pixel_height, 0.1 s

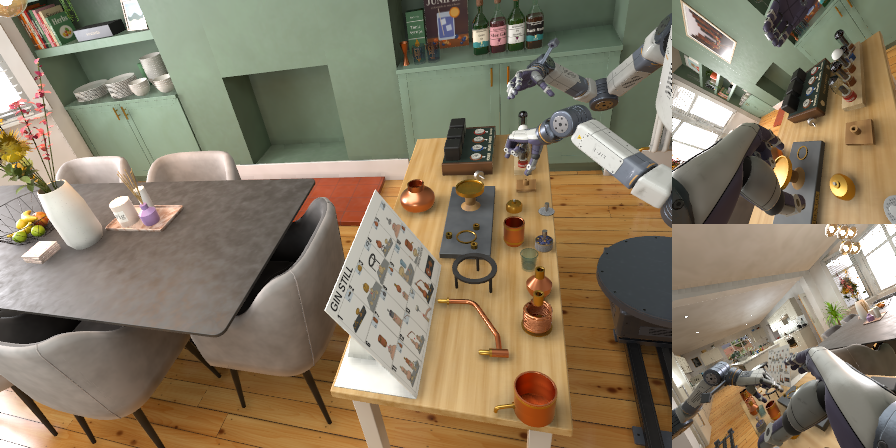R 504 623 1401, -1 23 -97, -93 -37 -8, 96, tips 15 -12 123, 21 106 124, 4 106 125, -13 107 122, -28 104 102. L 383 727 1168, -31 94 10, 35 22 -91, 49, tips 15 -3 125, 15 -91 126, 6 -44 75, -10 -40 66, -21 -39 60. Base. Camera 899, -13 58 81, 98 21 0

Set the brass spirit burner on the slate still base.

R533090276 L517163166507481497494t500496500i500504500m500500499r500500500l501500500
